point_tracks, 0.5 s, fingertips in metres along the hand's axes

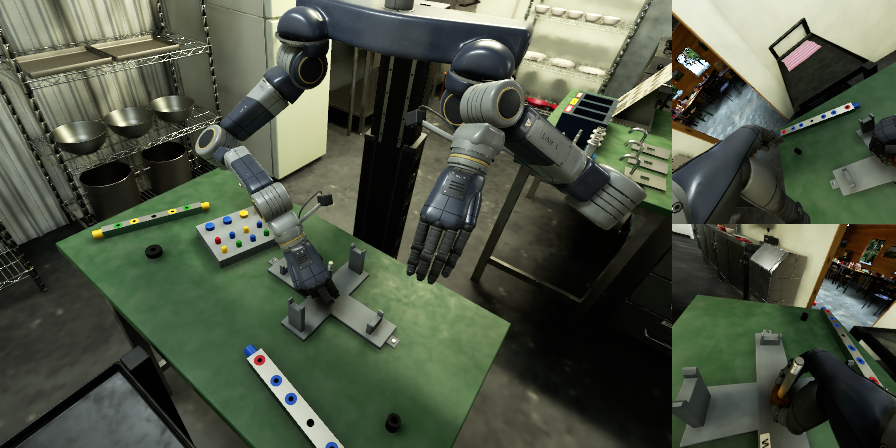R -17 149 826, 28 64 72, 38 61 -70, 24, tips 13 26 124, 24 64 125, 7 66 125, -10 43 56, -22 41 51. L 149 39 598, -6 76 64, 48 -54 69, 96, tips 15 12 123, 21 -106 124, 4 -106 125, -13 -107 122, -28 -104 102. Base. Camera 1527, 6 -77 -64
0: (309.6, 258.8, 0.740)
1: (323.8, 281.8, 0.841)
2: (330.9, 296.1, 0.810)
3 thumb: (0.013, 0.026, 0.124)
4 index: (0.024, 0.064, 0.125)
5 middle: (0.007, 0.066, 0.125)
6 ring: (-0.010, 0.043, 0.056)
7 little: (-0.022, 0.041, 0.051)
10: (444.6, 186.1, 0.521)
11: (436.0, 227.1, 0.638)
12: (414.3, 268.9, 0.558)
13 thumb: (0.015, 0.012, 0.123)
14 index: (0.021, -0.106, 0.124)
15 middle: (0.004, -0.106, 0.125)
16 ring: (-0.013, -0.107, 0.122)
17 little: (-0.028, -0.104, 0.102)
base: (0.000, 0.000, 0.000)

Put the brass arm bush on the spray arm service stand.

0: (309.3, 260.6, 0.743)
1: (324.7, 285.7, 0.839)
2: (329.4, 295.3, 0.818)
3 thumb: (0.016, 0.042, 0.120)
4 index: (0.022, 0.056, 0.123)
5 middle: (0.007, 0.058, 0.123)
6 ring: (-0.011, 0.043, 0.056)
7 little: (-0.021, 0.041, 0.052)
10: (444.5, 186.0, 0.521)
11: (435.9, 227.1, 0.638)
12: (414.3, 268.9, 0.558)
